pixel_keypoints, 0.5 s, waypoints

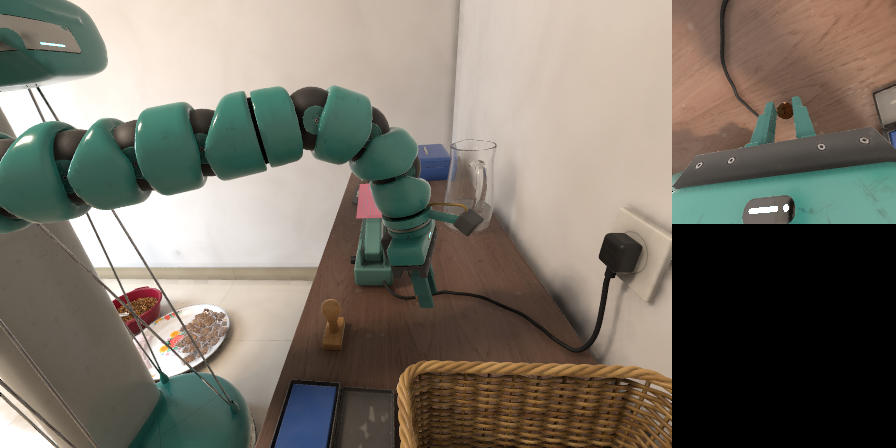R 146 110 501, 32 87 39, -39 49 -78, 23. Camera 402, -10 -89 -44

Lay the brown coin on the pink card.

R553391736569466724566481744
